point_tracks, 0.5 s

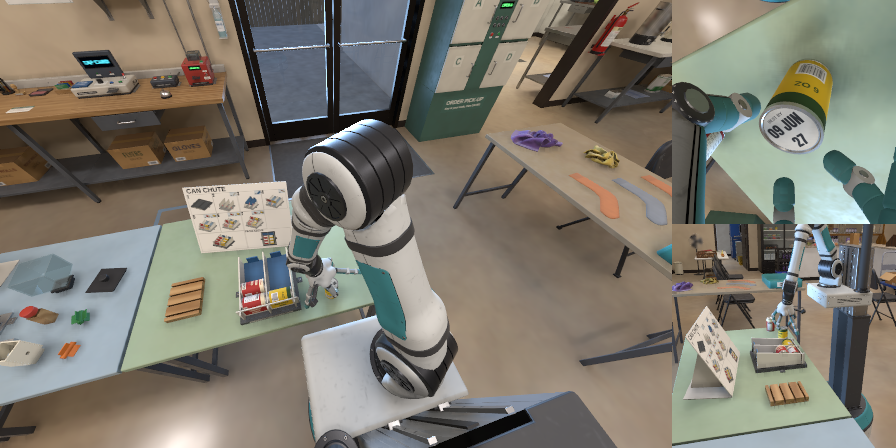R -20 210 824, 31 48 82, -45 -69 57, 65, tips 0 -40 147, 113 -36 129, 23 33 147, -24 33 147, -111 -36 131. Base. Camera 879, 0 -63 -77
0: (317.5, 270.3, 0.725)
1: (334.8, 290.0, 0.800)
2: (324.8, 270.7, 0.848)
3: (0.000, -0.040, 0.147)
4: (0.113, -0.036, 0.129)
5: (0.023, 0.033, 0.147)
6: (-0.024, 0.033, 0.147)
7: (-0.111, -0.036, 0.131)
base: (0.000, 0.000, 0.000)

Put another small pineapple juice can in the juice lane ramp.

0: (318.3, 276.9, 0.764)
1: (334.7, 295.2, 0.839)
2: (325.2, 276.3, 0.887)
4: (0.112, -0.037, 0.130)
6: (-0.023, 0.033, 0.147)
7: (-0.113, -0.037, 0.129)
